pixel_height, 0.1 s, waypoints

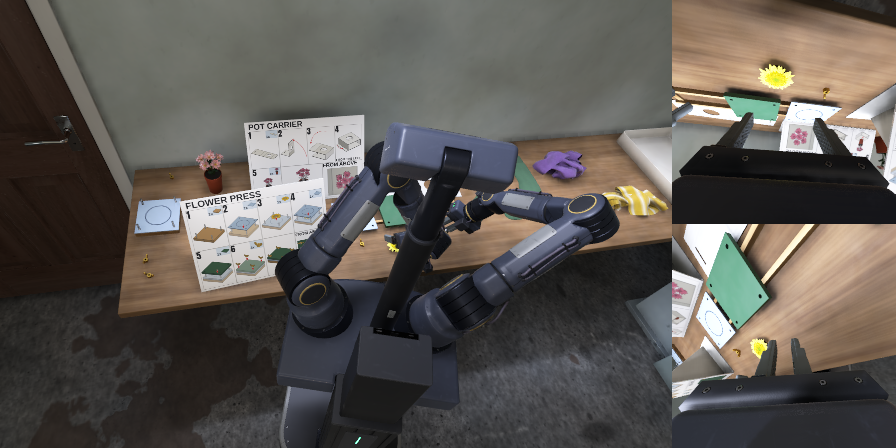R 460 1077 829, -46 88 16, 82 48 -31, 20. L 307 1054 773, -20 74 64, -95 1 -30, 86. Base. Camera 1172, 7 79 60, 100 -9 0

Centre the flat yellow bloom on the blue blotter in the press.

R441227094500501500500 L400235114499499500500 B500500500
